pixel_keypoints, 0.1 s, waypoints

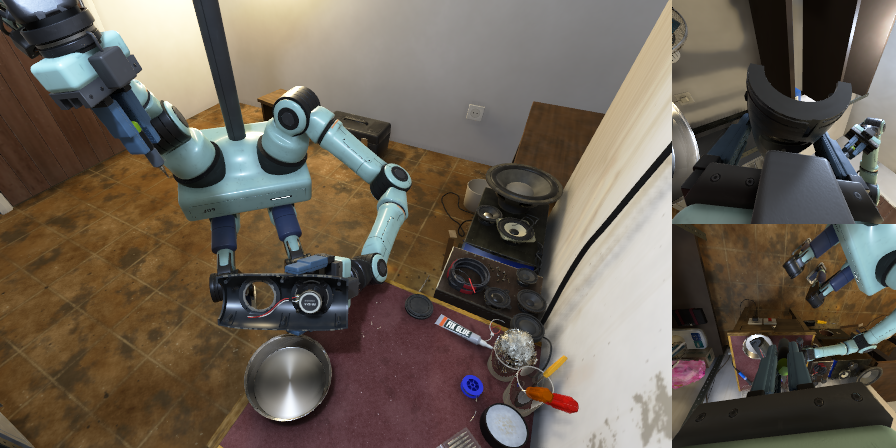R -268 -116 465, 20 67 71, 24 -74 63, 15. L -63 120 539, -59 10 -80, 1 -99 -13, 88. Camera 624, -1 -74 -67

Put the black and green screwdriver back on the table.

R241239500300380514312367486 L505584512461580512461659537
